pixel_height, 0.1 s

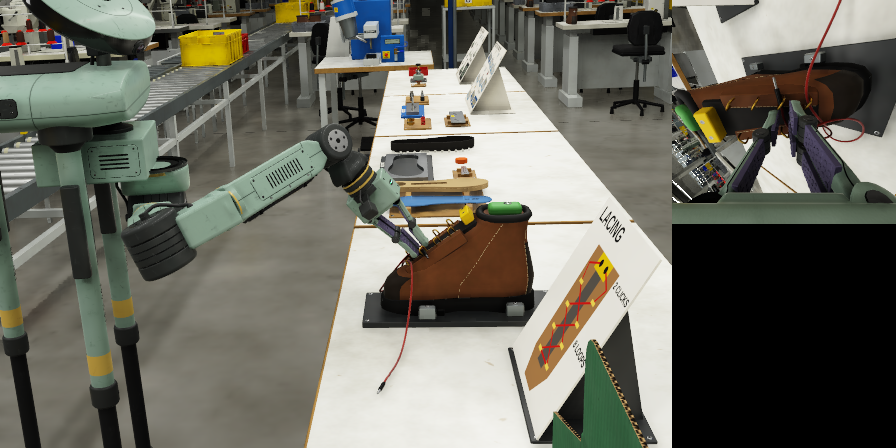R 125 503 1516, 63 77 4, -77 61 19, 12. Base. Camera 647, -1 29 96, 100 5 0

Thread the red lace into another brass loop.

R414240146500500500501 B500500500
